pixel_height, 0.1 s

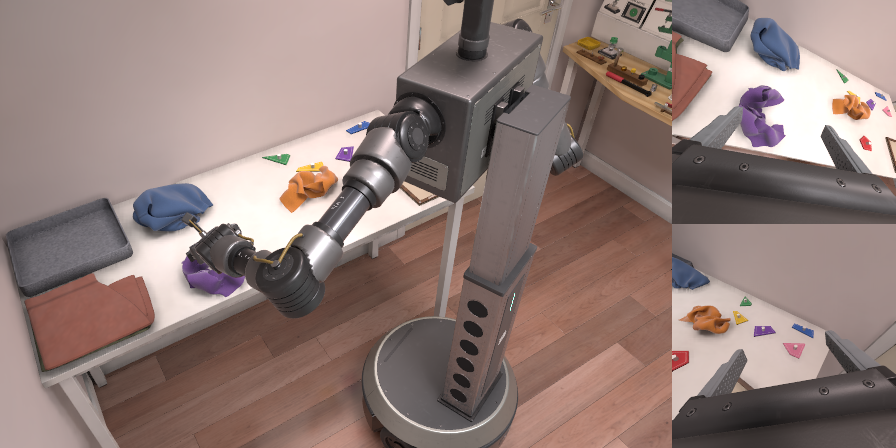R 263 1024 1649, -81 39 44, 33 -31 89, 110. L -347 1027 1042, -27 62 74, 84 -23 50, 110. Base. Camera 1255, -2 68 73, 100 3 0

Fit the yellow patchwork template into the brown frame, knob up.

R424105232500500500500 L212240228500500500500 B488500540
